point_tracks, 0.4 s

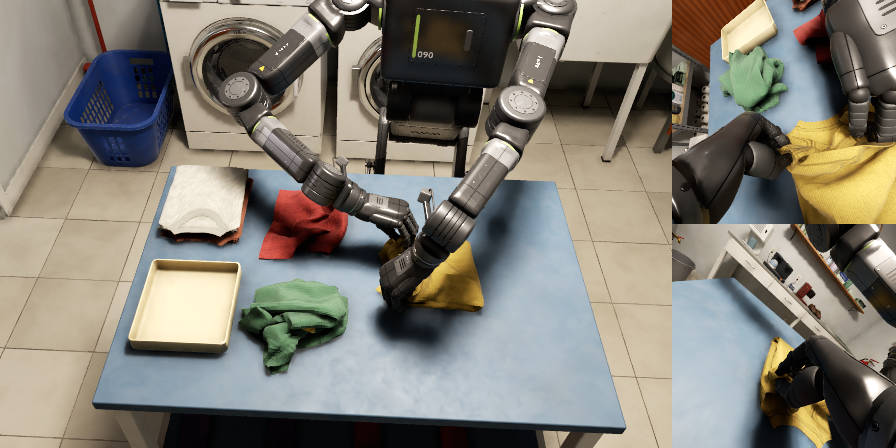R 143 28 1342, 35 71 60, 93 -19 -32, 0, tips 14 38 122, 21 52 125, 4 53 125, -13 56 122, -29 59 110. L 138 136 1239, 24 58 77, 96 -28 -9, 0, tips 15 -42 123, 23 -56 126, 4 -54 125, -13 -55 122, -29 -58 110. Base. Camera 1034, 2 -69 -73
0: (384.2, 194.9, 1.270)
1: (396.8, 237.0, 1.346)
2: (405.7, 235.3, 1.339)
3: (0.014, 0.038, 0.122)
4: (0.021, 0.052, 0.125)
5: (0.004, 0.053, 0.125)
6: (-0.013, 0.056, 0.122)
7: (-0.029, 0.059, 0.110)
10: (394.4, 258.5, 1.146)
11: (409.5, 289.8, 1.238)
12: (399.8, 292.5, 1.240)
13: (0.015, -0.042, 0.123)
14: (0.023, -0.056, 0.126)
15: (0.004, -0.054, 0.125)
16: (-0.013, -0.055, 0.122)
17: (-0.029, -0.058, 0.110)
base: (0.000, 0.000, 0.000)

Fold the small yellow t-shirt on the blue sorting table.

0: (380.6, 194.3, 1.269)
1: (386.2, 237.8, 1.350)
2: (409.7, 233.3, 1.333)
3: (0.015, 0.023, 0.124)
4: (0.021, 0.070, 0.125)
5: (0.004, 0.071, 0.125)
6: (-0.012, 0.070, 0.122)
7: (-0.027, 0.073, 0.109)
10: (391.6, 257.7, 1.147)
11: (415.0, 286.8, 1.237)
12: (389.4, 293.9, 1.242)
13: (0.015, -0.023, 0.124)
14: (0.021, -0.071, 0.125)
15: (0.004, -0.070, 0.125)
16: (-0.013, -0.070, 0.122)
17: (-0.028, -0.071, 0.110)
